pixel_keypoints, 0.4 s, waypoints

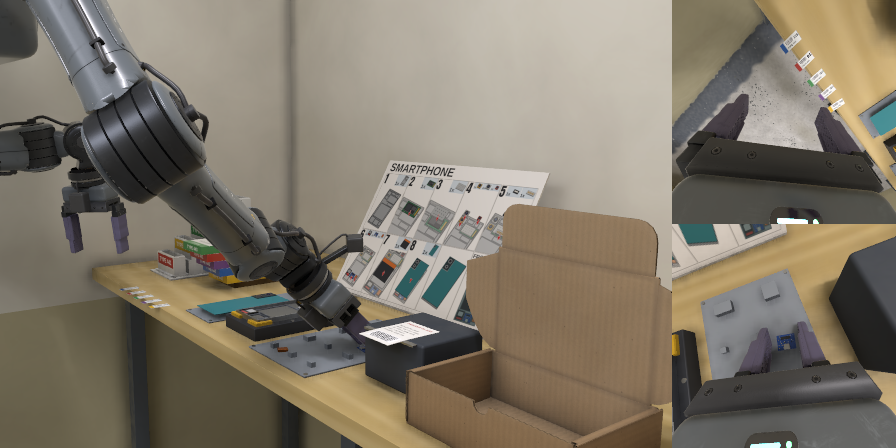R 49 176 1094, 64 66 39, 41 13 -90, 39. L -464 43 1387, 8 97 25, 96 0 -29, 94. Base. Camera 1180, 0 -99 -15

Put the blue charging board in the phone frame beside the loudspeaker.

R481596500524663494537675506 L254442500 B500500500
